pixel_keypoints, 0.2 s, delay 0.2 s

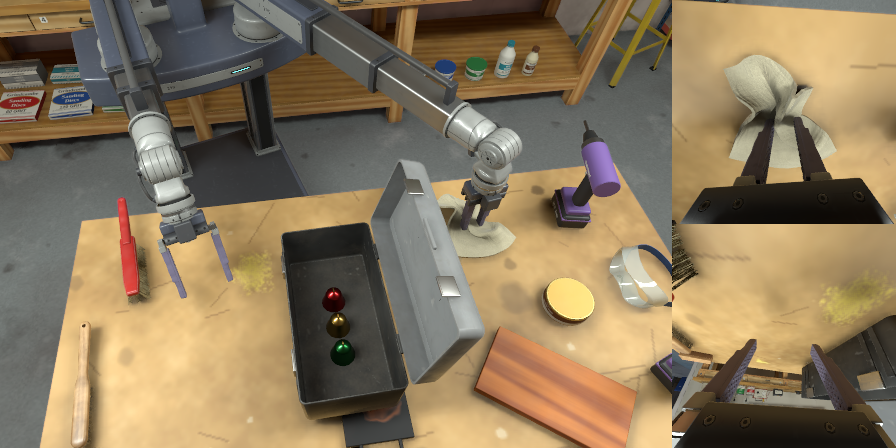R -253 114 954, 26 92 29, 92 -33 23, 80. L 306 -4 1106, 1 57 82, 96 -23 15, 28. Camera 921, 0 -57 -82

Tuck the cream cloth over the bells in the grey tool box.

R348502500344601500394574500 L647447501640494500626500502
